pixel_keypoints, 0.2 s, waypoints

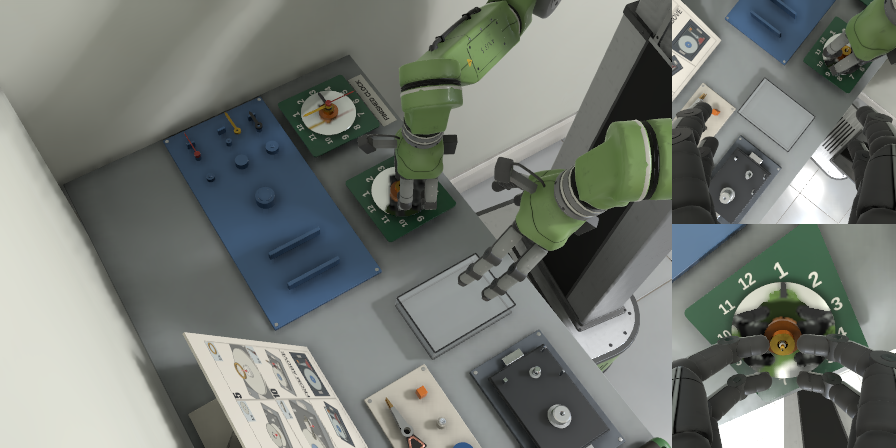R 122 -57 1198, -1 49 87, -3 -87 49, 22, tips 18 -19 131, 18 19 130, -18 19 130, -18 -19 130. L 204 16 957, -40 32 86, 38 -80 47, 126, tips 18 74 147, 18 -74 147, -18 -74 147, -18 74 147. Base. Camera 1054, 1 -49 -87

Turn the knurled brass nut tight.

R580374504580455504564423503t500500500i500500500m500500500r500500500 L718470500 B500500500
